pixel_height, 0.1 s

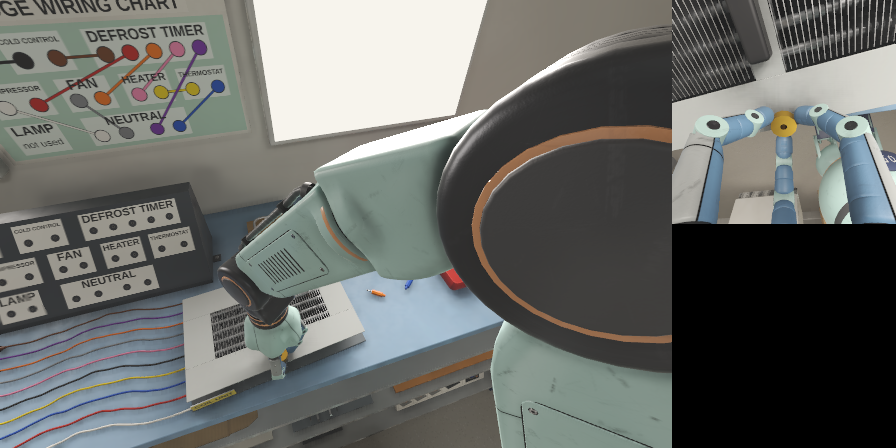R -104 561 237, -1 100 0, 92 1 -38, 25, tips 0 -20 146, 18 10 147, -18 10 146. Base. Camera 633, 0 69 72, 100 0 0

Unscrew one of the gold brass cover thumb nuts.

R280353072500492500483t500505500i495498500m504498500 B500500500
